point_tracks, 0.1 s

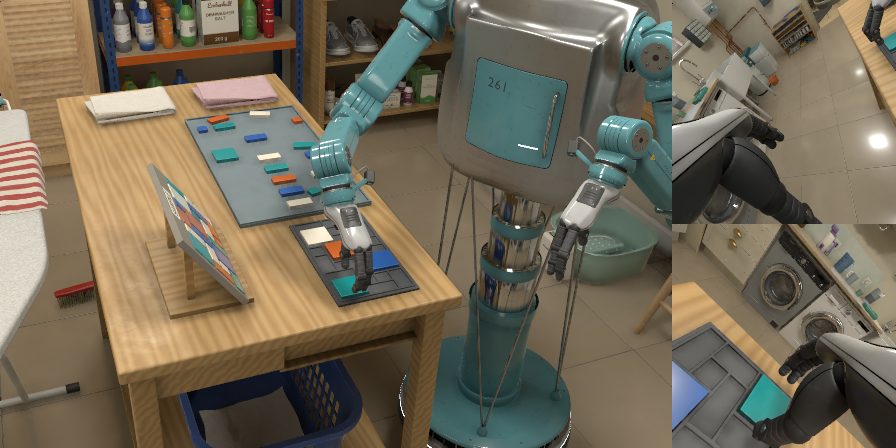R 33 95 1508, -6 85 52, 38 50 -78, 62, tips 16 8 124, 21 85 125, 4 85 126. L 410 53 1386, -2 83 56, 62 -43 66, 96, tips 15 12 123, 21 -106 124, 4 -106 125. Base. Camera 1782, 3 -84 -54
0: (356.9, 219.3, 1.446)
1: (343.9, 261.2, 1.540)
2: (360.7, 284.9, 1.477)
3: (0.016, 0.008, 0.124)
4: (0.021, 0.085, 0.125)
5: (0.004, 0.085, 0.126)
10: (581.3, 195.3, 1.319)
11: (582.0, 238.9, 1.424)
12: (553.9, 268.8, 1.347)
13: (0.015, 0.012, 0.123)
14: (0.021, -0.106, 0.124)
15: (0.004, -0.106, 0.125)
base: (0.000, 0.000, 0.000)

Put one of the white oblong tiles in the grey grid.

0: (357.2, 212.4, 1.438)
1: (344.1, 254.8, 1.532)
2: (361.1, 278.5, 1.469)
3: (0.015, 0.008, 0.124)
